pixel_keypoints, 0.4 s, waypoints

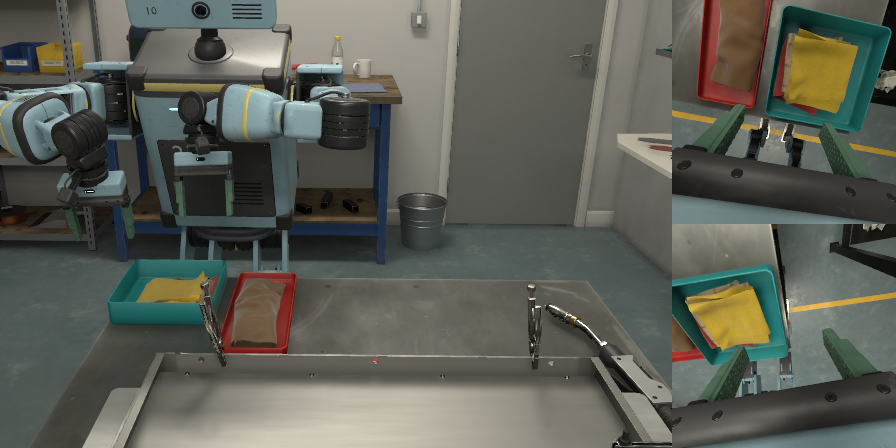R -442 16 1297, 1 82 57, -100 5 -6, 88. L -269 -28 1410, 3 99 12, -100 2 4, 88. Base. Camera 659, 1 -93 -36

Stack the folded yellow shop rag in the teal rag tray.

R235408501280490502211492496 L396373500366459503427460503 B500500500
